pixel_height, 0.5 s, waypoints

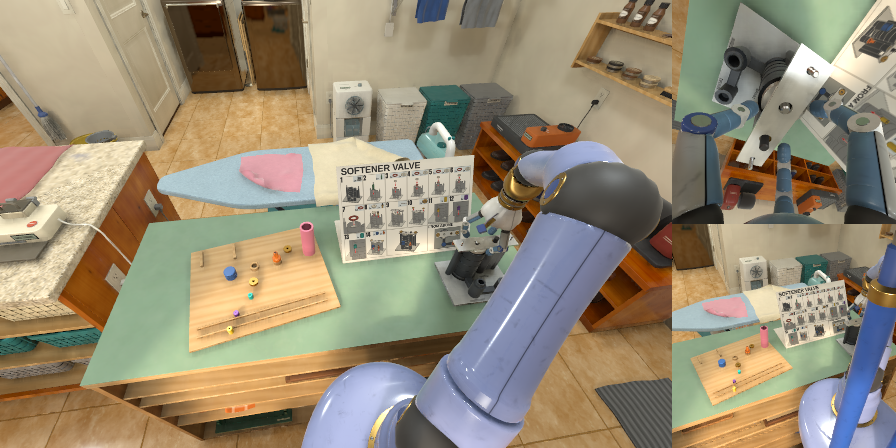R 402 598 523, -2 99 11, -14 -11 98, 66, tips 0 -41 146, 35 20 146, -35 20 146. Base. Camera 750, 0 72 69, 100 0 0

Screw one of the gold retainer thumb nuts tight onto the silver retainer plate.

R482230192499499499499t500500500i499500500m501500500
